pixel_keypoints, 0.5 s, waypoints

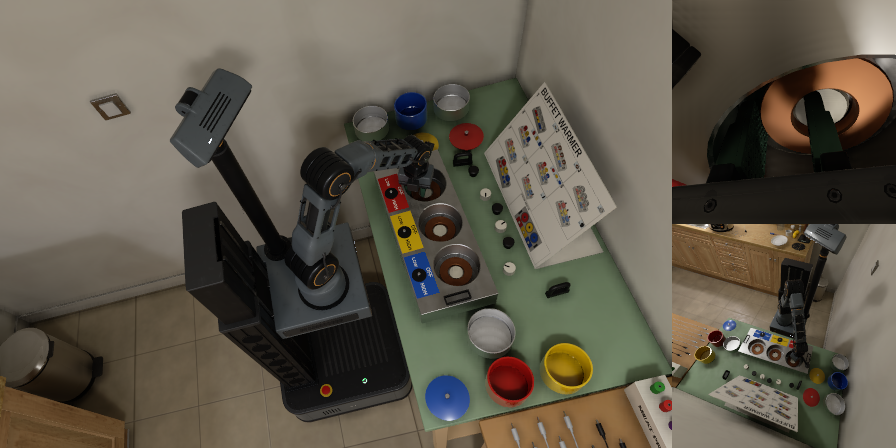R 249 -108 1578, 16 49 85, 94 18 -28, 32. Base. Camera 2240, -17 -49 -86

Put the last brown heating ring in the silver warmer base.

R578412500569444501589449499 B500500500
